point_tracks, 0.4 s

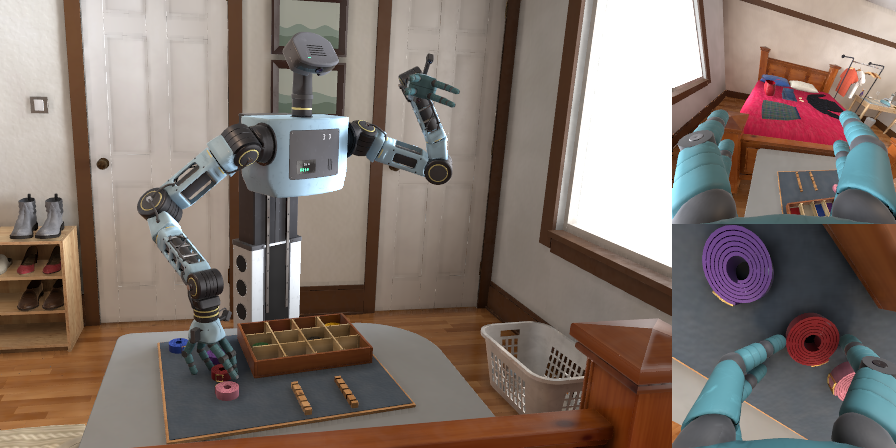R -315 356 1452, -2 97 24, 90 12 -42, 54, tips 19 -5 130, 19 65 129, -19 92 115, -19 -28 131. L 260 -360 1608, 12 36 -92, -96 -21 -20, 112, tips 19 66 131, 19 -66 131, -19 -66 131, -19 66 131. Base. Camera 739, 4 -97 -24
0: (205.6, 322.5, 1.423)
1: (194.9, 364.6, 1.467)
2: (219.5, 371.3, 1.436)
3: (0.019, -0.005, 0.130)
4: (0.019, 0.065, 0.129)
5: (-0.019, 0.092, 0.115)
6: (-0.019, -0.028, 0.131)
10: (419.4, 84.2, 1.718)
11: (407.8, 84.6, 1.594)
12: (452.5, 96.7, 1.621)
13: (0.019, 0.066, 0.131)
14: (0.019, -0.066, 0.131)
15: (-0.019, -0.066, 0.131)
16: (-0.019, 0.066, 0.131)
base: (0.000, 0.000, 0.000)

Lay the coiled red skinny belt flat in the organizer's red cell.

0: (211.7, 296.3, 1.412)
1: (202.8, 340.0, 1.453)
2: (222.7, 345.3, 1.428)
3: (0.019, -0.002, 0.129)
4: (0.019, 0.059, 0.131)
5: (-0.019, 0.092, 0.116)
10: (419.4, 84.3, 1.719)
11: (407.8, 84.6, 1.594)
12: (452.5, 96.7, 1.621)
